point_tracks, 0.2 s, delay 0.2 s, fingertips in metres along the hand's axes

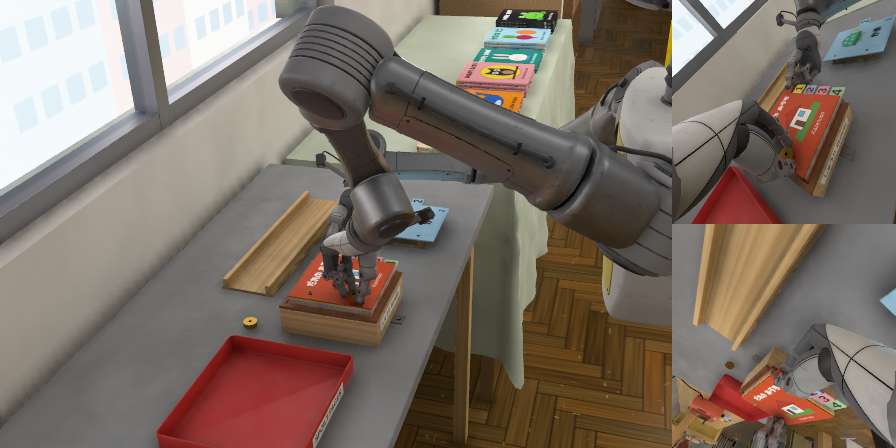R -12 47 1499, -33 50 -80, 7 86 50, 0, tips 18 46 133, 18 58 135, 7 49 68, -11 47 60. L 30 114 1333, 6 88 47, 58 35 -73, 18, tips 16 -33 134, 25 -67 134, 7 -67 135, -11 -43 69. Base. Camera 816, -5 -88 -47
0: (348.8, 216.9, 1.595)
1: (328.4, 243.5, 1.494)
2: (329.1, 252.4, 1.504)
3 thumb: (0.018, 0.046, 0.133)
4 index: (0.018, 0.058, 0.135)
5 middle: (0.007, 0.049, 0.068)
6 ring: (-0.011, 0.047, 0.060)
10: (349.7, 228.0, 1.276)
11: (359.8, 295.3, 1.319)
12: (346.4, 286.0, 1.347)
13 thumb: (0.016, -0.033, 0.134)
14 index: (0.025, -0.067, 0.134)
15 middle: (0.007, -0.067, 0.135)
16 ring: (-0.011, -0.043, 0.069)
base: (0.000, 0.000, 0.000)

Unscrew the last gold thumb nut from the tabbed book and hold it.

0: (348.6, 217.0, 1.595)
1: (328.2, 243.6, 1.493)
2: (329.0, 252.5, 1.503)
3 thumb: (0.020, 0.080, 0.114)
4 index: (0.026, 0.022, 0.112)
5 middle: (0.007, 0.048, 0.068)
10: (349.6, 227.7, 1.277)
11: (359.1, 290.5, 1.332)
12: (346.2, 289.9, 1.336)
13 thumb: (0.017, -0.048, 0.130)
14 index: (0.024, -0.063, 0.133)
15 middle: (0.006, -0.060, 0.132)
16 ring: (-0.011, -0.043, 0.064)
